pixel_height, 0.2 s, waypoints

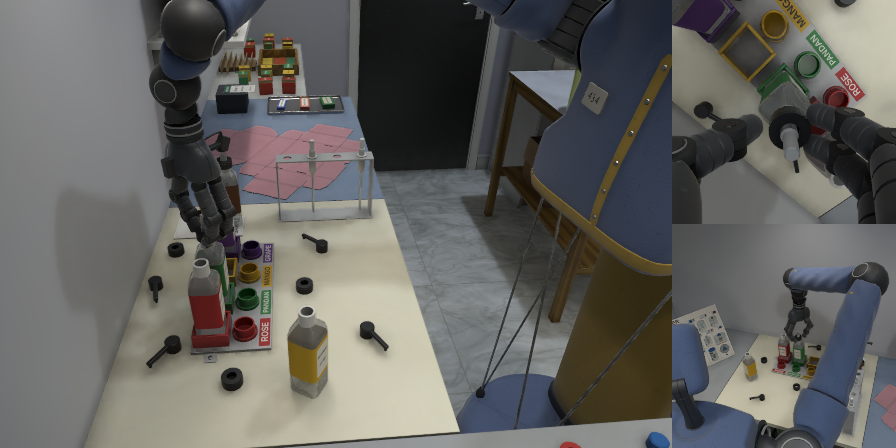R -239 518 768, 3 100 -2, 75 -4 -66, 37, tips 0 -30 176, 15 29 178, -15 29 178. Base. Camera 710, 0 55 83, 100 0 0

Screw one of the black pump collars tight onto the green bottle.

R202227193499448501499t500501500i500500500m500500500 B500500500
